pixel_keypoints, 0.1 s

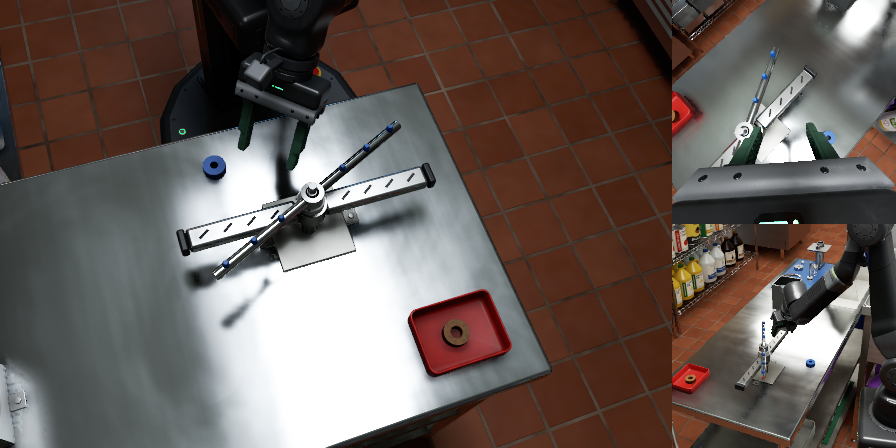R -92 -102 935, -25 77 59, -92 -39 11, 62. Camera 985, 8 -42 -90

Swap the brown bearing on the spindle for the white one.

R420278518435399531384366531
